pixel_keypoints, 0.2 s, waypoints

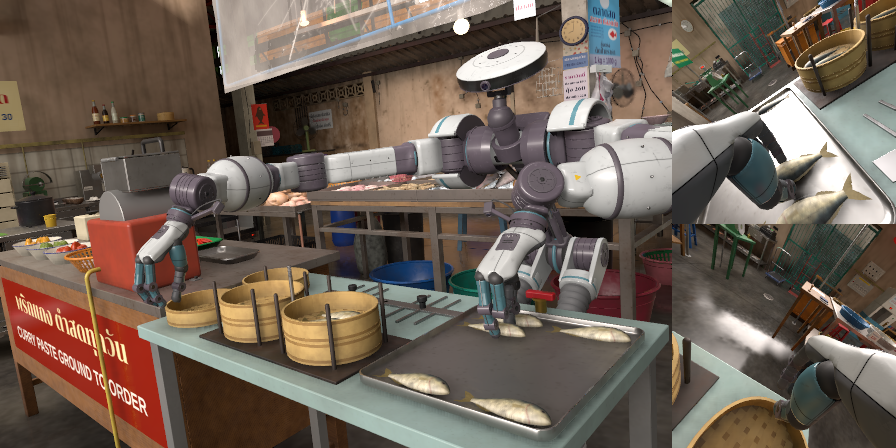R -377 163 1205, 11 98 15, -70 19 -69, 18, tips 21 39 153, 30 77 154, 6 78 154. L 296 175 958, 11 98 16, 70 -19 69, 15, tips 22 -34 153, 23 -84 154, 9 -54 85. Base. Camera 379, -11 -98 -15

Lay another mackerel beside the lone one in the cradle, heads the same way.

R323529500339604498325610502t500500500i500500500m500501500 L656527498663623493658628503t501489497i502511497m500500497 B500500500
